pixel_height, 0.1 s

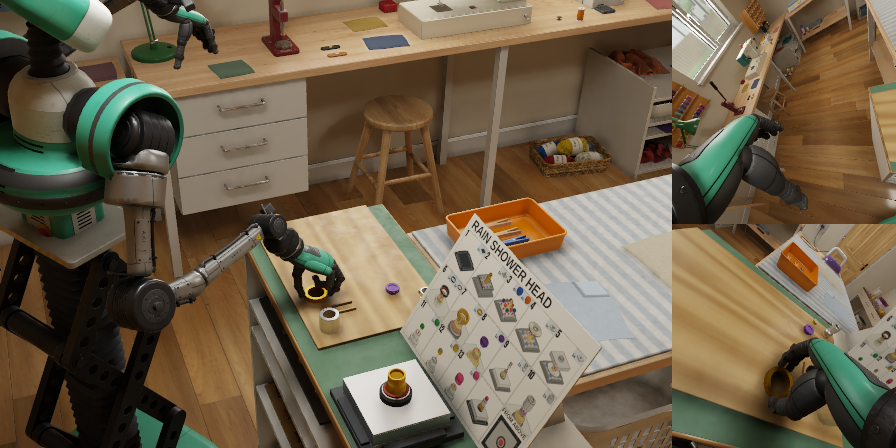R -45 1165 1484, -1 100 0, 97 1 26, 46, tips 15 15 124, 24 77 125, 6 77 125, -10 40 65, -21 39 59. L -328 784 1881, 0 100 0, -61 0 -80, 96, tips 15 12 123, 21 -106 124, 4 -106 125, -13 -107 122, -28 -104 102. Base. Camera 1189, 0 56 83, 100 0 0

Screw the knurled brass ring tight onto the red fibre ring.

R315288026500500500484t501515498i499493499m500493499r500500498l501500498 L195055404 B500500500
